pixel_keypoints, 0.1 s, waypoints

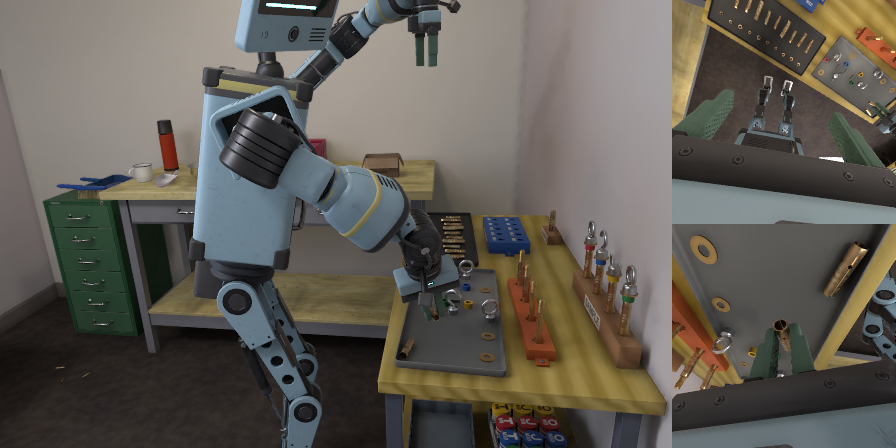R 194 174 993, 26 75 61, -95 29 5, 14. L 239 -431 1324, 7 95 32, 10 31 -95, 110. Base. Camera 558, -6 -95 -31

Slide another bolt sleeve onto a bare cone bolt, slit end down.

R602548491627608480618621469 L588184500595257499582257499 B500500500
